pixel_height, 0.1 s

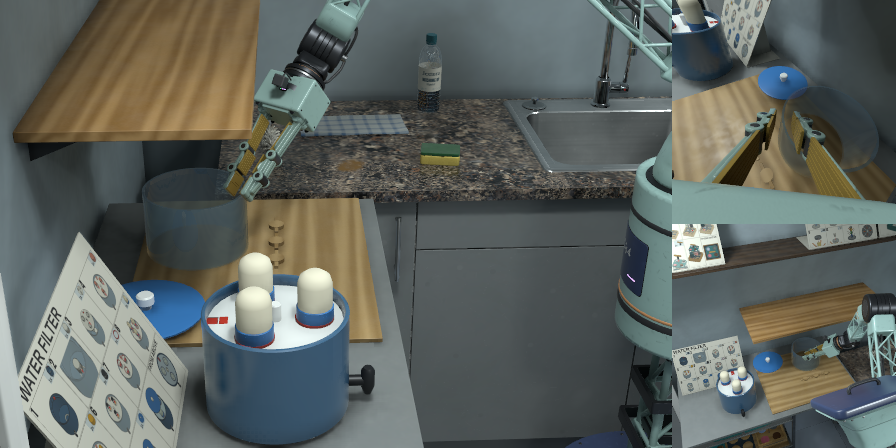R -178 796 1772, -46 64 -61, -80 0 60, 31. Camera 946, 0 45 90, 100 0 0

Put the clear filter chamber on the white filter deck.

R242184151500500500500
